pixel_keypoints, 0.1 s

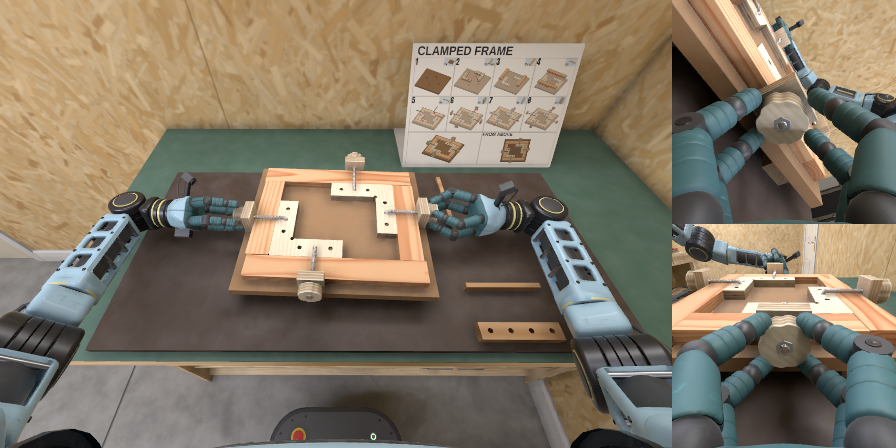R 208 -22 584, -100 -3 3, 4 -80 60, 17, tips 19 -17 130, 19 16 131, -19 18 131, -19 -15 130. L -206 -17 579, 100 4 -3, -2 -16 -99, 33, tips 19 25 131, 19 -25 131, -19 -24 131, -19 25 131. Base. Head 0 52. Camera 530, 0 -61 -79

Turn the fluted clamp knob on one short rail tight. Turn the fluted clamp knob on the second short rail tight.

R655486500598490508597478493t500505498i501489496m501485494r501511495 L345484499397471508404502490t500500500i500500500m500499500r500500500 B500500500 E500500
